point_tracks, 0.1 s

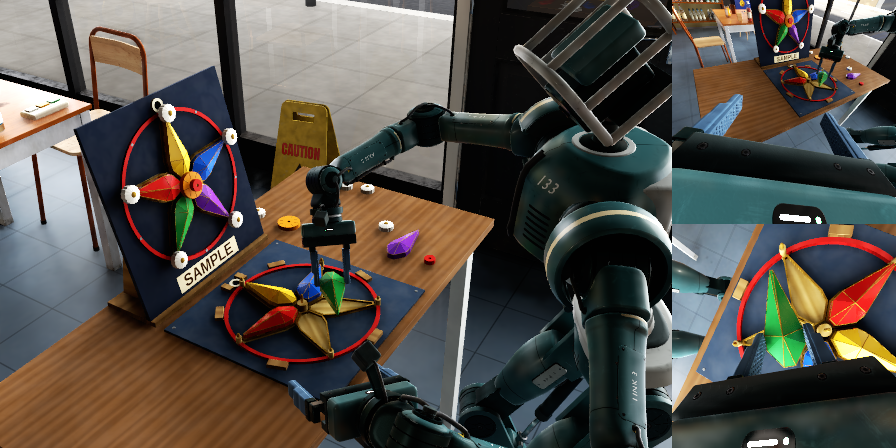R -9 117 1504, 8 100 5, -99 8 -10, 52. L 1 211 959, -41 -13 90, 91 -11 40, 110. Base. Camera 975, -1 -85 -53
0: (326.4, 221.6, 1.499)
1: (347.9, 276.9, 1.508)
2: (313.8, 280.0, 1.501)
10: (377.6, 413.8, 0.851)
11: (378.9, 370.7, 0.985)
12: (290.7, 390.3, 0.933)
base: (0.000, 0.000, 0.000)

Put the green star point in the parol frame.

0: (311.9, 229.9, 1.474)
1: (336.5, 284.0, 1.489)
2: (304.8, 290.0, 1.473)
10: (377.7, 413.9, 0.851)
11: (379.0, 370.8, 0.985)
12: (290.8, 390.4, 0.933)
